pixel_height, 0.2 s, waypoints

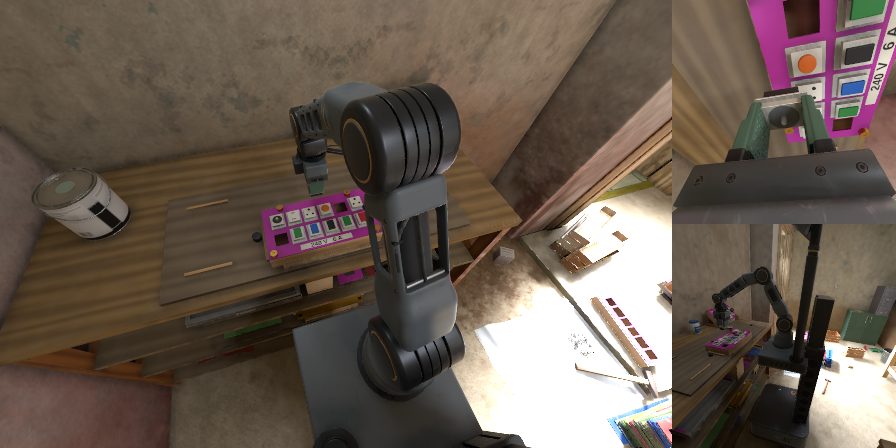R -59 526 505, -1 100 0, 28 0 -96, 36. Base. Camera 677, 0 82 57, 100 0 0

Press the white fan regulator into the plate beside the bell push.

R333185152499499499490 B500500500
